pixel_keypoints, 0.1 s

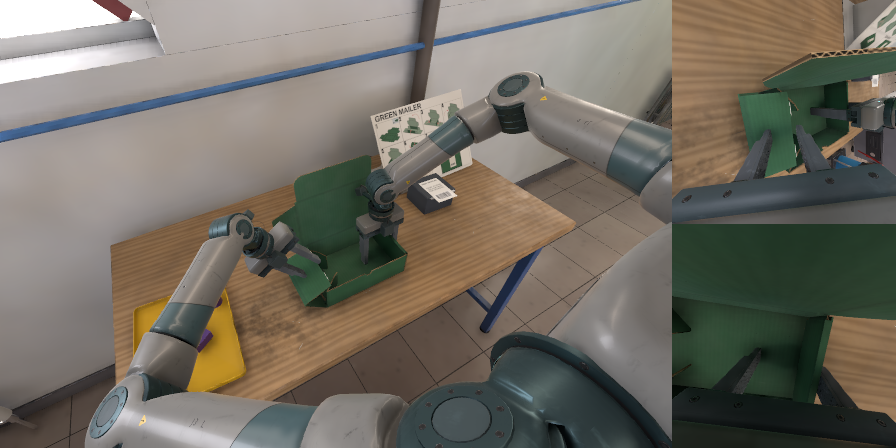R 128 90 973, 5 70 71, 88 -37 30, 83. L -73 112 847, 54 37 75, 69 -71 -15, 44. Base. Camera 762, -3 -72 -70

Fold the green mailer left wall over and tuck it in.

R541506508525557508556534508 L438540493481542490461573496 B500500500
